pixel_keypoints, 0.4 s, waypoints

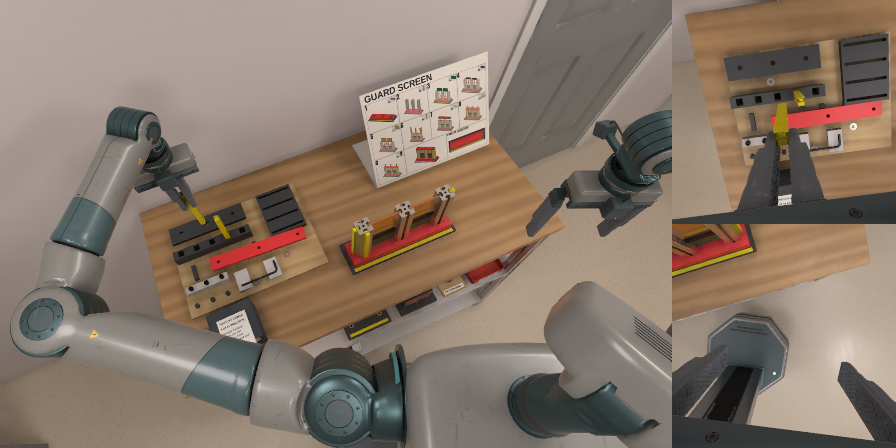R 453 9 778, 3 47 88, 100 0 -3, 128. L -350 -50 938, 3 46 89, 91 -38 16, 11. Base. Camera 1084, -3 -46 -89

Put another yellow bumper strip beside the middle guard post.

R763457500691506500767505500 L396409460414453464405458465 B500500500
